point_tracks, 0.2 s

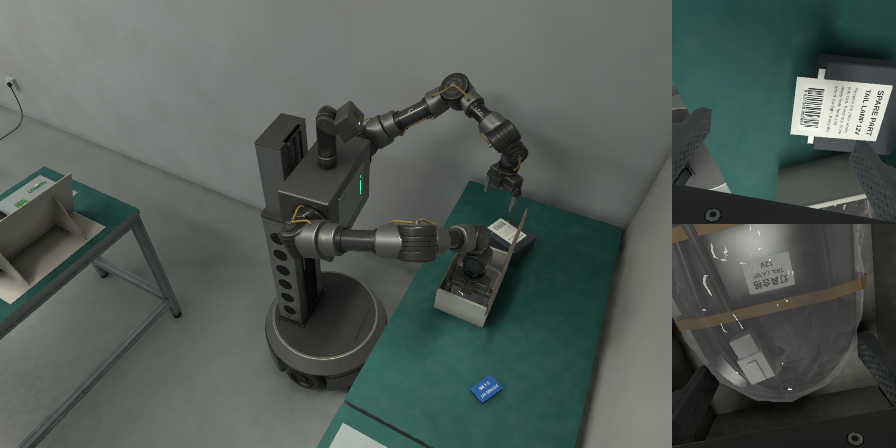R 428 246 1590, 3 70 71, 87 34 -36, 110. L 576 -91 1704, 3 70 71, 51 60 -62, 110. Base. Camera 2097, -3 -70 -71
0: (471.6, 275.1, 1.504)
1: (446.5, 290.2, 1.613)
2: (484.7, 305.7, 1.566)
10: (506.1, 170.5, 1.618)
11: (511.9, 207.9, 1.664)
12: (485.6, 186.8, 1.744)
base: (0.000, 0.000, 0.000)

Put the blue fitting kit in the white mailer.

0: (471.5, 275.3, 1.501)
1: (446.3, 290.4, 1.610)
2: (484.6, 306.0, 1.563)
10: (506.1, 170.5, 1.618)
11: (511.9, 207.8, 1.664)
12: (485.5, 186.8, 1.744)
